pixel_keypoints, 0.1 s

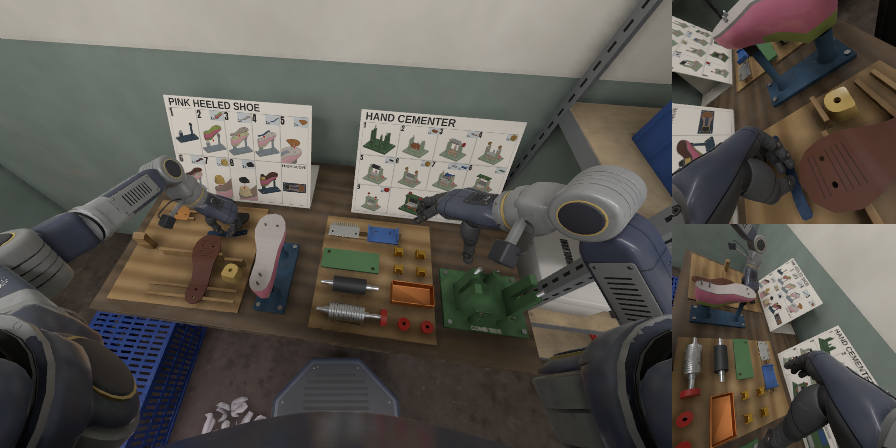R 204 25 515, 0 55 84, -64 -64 42, 96, tips 15 -12 123, 21 106 124, 4 106 125, -13 107 122, -28 104 102. L -323 21 786, -22 53 82, -98 -10 -20, 6, tips 15 -36 125, 24 -57 125, 6 -57 125, -10 -40 66, -21 -40 60. Base. Head 0 57. Camera 697, 0 -54 -84

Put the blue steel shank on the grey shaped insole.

R630460500 L379474504381509504387510502t500500500i500499500m500501500r500500500l500500500 B500500500
